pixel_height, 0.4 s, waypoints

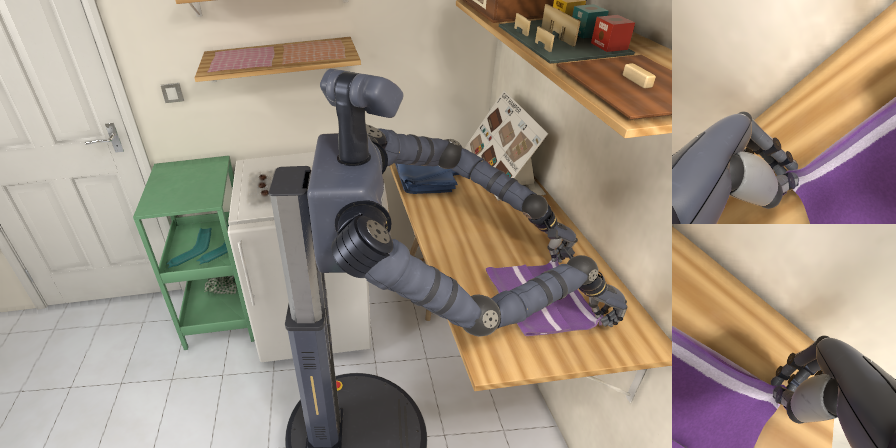R 650 1062 953, -1 100 -1, 99 1 11, 0, tips 17 46 122, 24 58 126, 3 53 124, -13 49 122, -28 51 109. L 628 1060 1198, 0 100 0, -100 0 -5, 0, tips 15 -33 124, 21 -48 125, 5 -46 124, -12 -47 122, -28 -49 109. Base. Camera 1103, -4 59 81, 100 7 0

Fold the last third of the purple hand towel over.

R584307078t503528484i496478490m501492496r500500500l500500500 L545249080500500500500t505463482i497520489m500509495r500499500l500500500 B500500500
